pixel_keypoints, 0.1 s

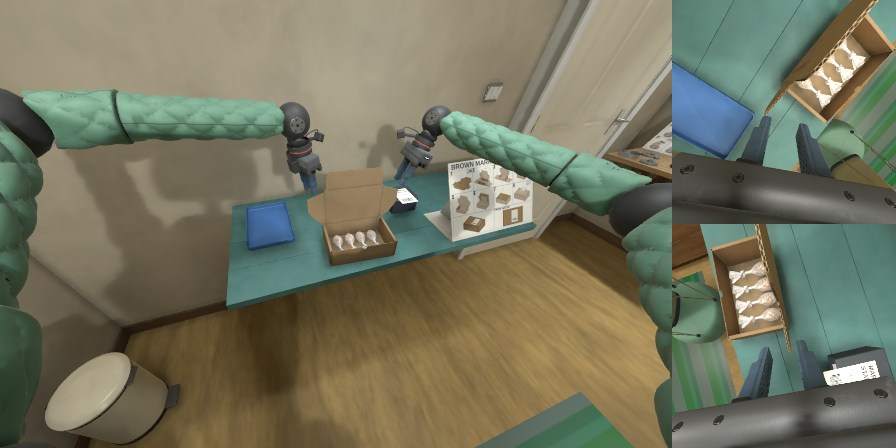R 230 -160 800, -40 76 50, -22 -62 76, 31. L -82 -116 721, 14 72 68, 64 46 -62, 32. Base. Head 4 39. Camera 615, 0 -77 -64

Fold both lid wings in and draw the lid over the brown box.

R583385500 L463394510478450502469439515 B500500500
